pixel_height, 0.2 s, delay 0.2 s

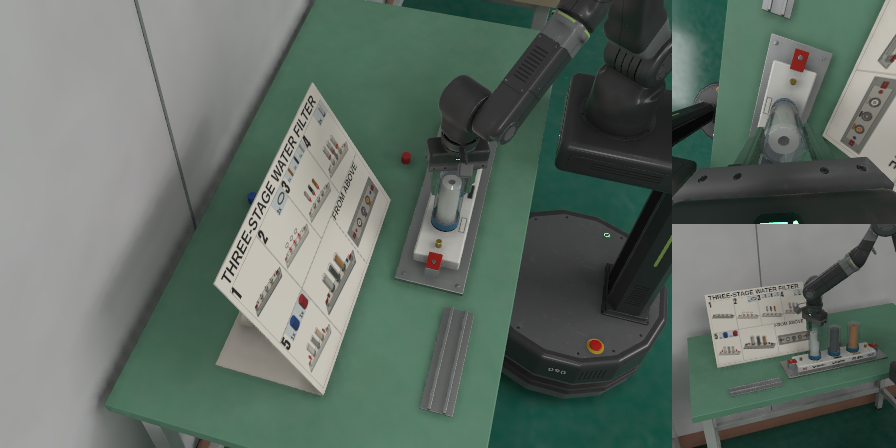R 218 1097 937, 0 100 0, -100 0 -8, 55. Base. Camera 1248, -1 79 61, 100 1 0

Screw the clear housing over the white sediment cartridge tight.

R450186150500519500490 B500500500
